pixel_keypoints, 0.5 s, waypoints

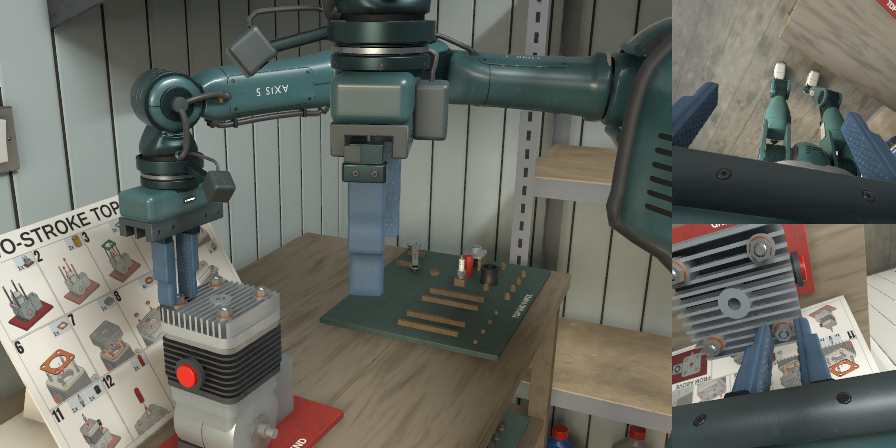R -176 73 780, -1 96 29, -51 24 -82, 21. L 29 15 491, 0 96 29, 17 -29 94, 110. Base. Camera 516, 0 -96 -29

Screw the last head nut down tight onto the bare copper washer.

R336439501347591491337601510 B500500500
